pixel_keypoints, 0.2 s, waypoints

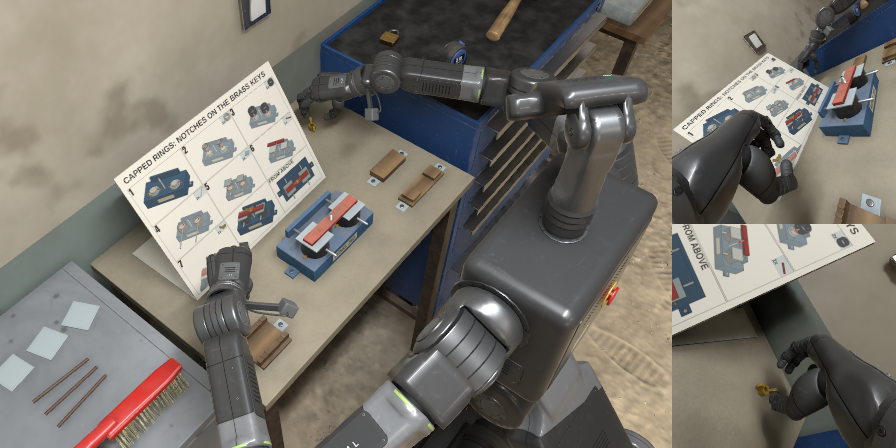R -45 -263 1596, -29 39 88, -95 -21 -22, 36, tips 14 21 124, 24 72 125, 6 72 125, -10 40 66, -21 39 60. L -169 96 1244, -2 25 97, 5 97 -24, 9, tips 17 -30 106, 18 -64 108, 6 -44 74, -10 -40 66, -21 -39 59. Base. Camera 1157, 0 -62 -78

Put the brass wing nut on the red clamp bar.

R491290504489338502470332504t500500500i500500500m500499500r500500501l501500500 L401557500409585501409566500t500500500i500500500m500500500r500500500l500501501 B500500500
